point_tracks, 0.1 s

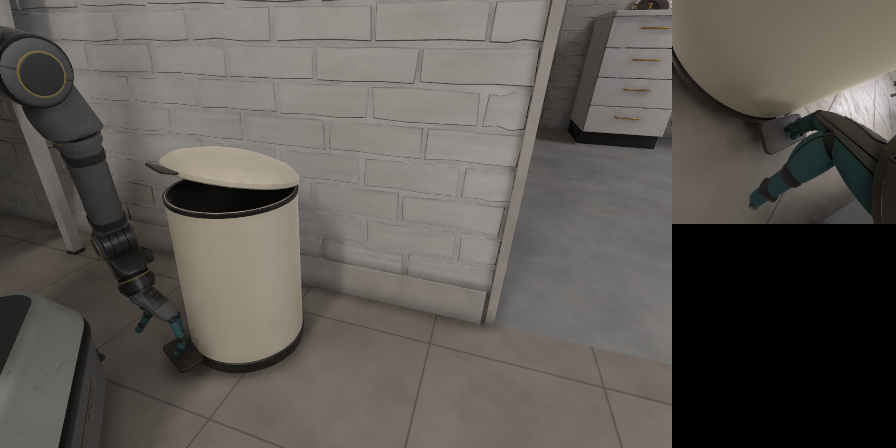R -351 228 777, -26 88 39, 92 34 -17, 81, tips 13 -10 103, 17 89 104, 2 87 104. Camera 599, 0 -90 -43
0: (164.9, 287.9, 0.731)
1: (138.4, 327.3, 0.786)
2: (181.0, 347.2, 0.769)
3: (0.013, -0.010, 0.103)
4: (0.017, 0.089, 0.104)
5: (0.002, 0.087, 0.104)

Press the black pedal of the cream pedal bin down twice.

0: (166.4, 297.5, 0.738)
1: (139.0, 335.0, 0.793)
2: (181.3, 355.5, 0.777)
4: (0.018, 0.089, 0.104)
5: (0.004, 0.091, 0.105)
